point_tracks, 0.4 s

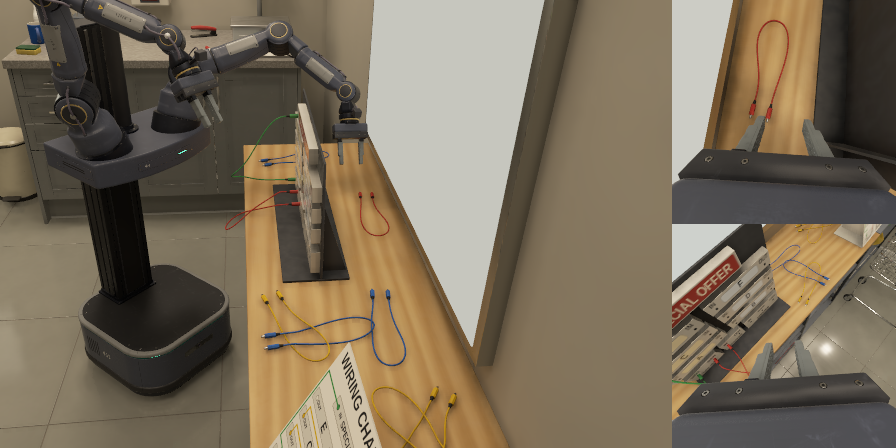R -319 -266 1542, 44 89 13, -59 40 -70, 30. L 50 -208 1977, 4 100 2, -98 4 -18, 54. Base. Camera 950, 4 -86 -51
0: (189.1, 76.6, 1.526)
1: (218.2, 116.8, 1.560)
2: (203.9, 122.2, 1.524)
10: (348.7, 123.4, 1.974)
11: (339.1, 160.1, 1.970)
12: (361.1, 159.6, 1.983)
base: (0.000, 0.000, 0.000)

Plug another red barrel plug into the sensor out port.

0: (189.9, 76.7, 1.529)
1: (219.0, 116.8, 1.563)
2: (204.8, 122.2, 1.527)
10: (353.7, 134.2, 2.007)
11: (344.4, 170.5, 2.009)
12: (365.9, 169.7, 2.021)
